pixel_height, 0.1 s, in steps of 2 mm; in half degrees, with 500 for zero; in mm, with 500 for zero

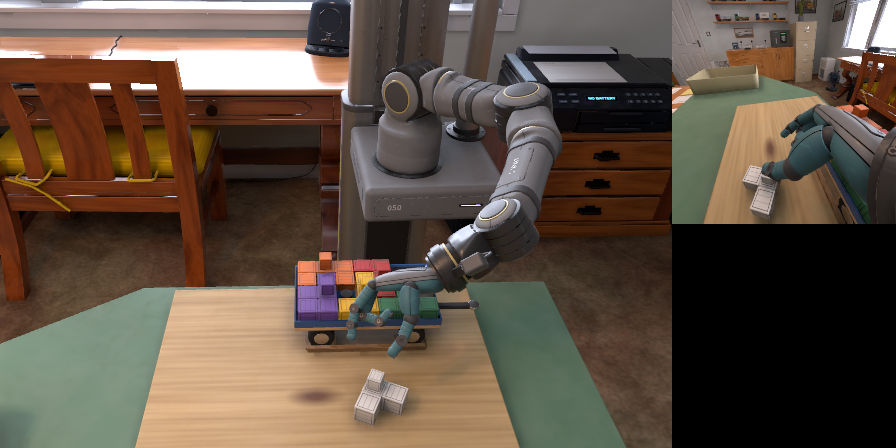R 58 558 530, -36 69 -64, -87 0 49, 28, tips 12 11 104, 13 68 105, 5 36 62. Camera 1519, 1 58 81, 100 -2 0

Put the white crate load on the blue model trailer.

R376358473498487500499t500500500i500499500m500499500
